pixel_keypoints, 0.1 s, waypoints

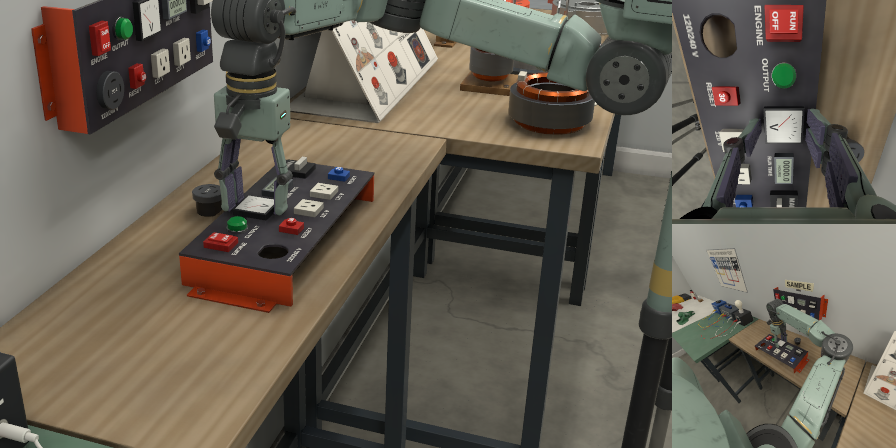R -106 -36 1216, 0 89 45, -94 -16 31, 57. Camera 578, 0 -89 -45

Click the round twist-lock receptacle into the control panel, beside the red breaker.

R415313496445449496393436496
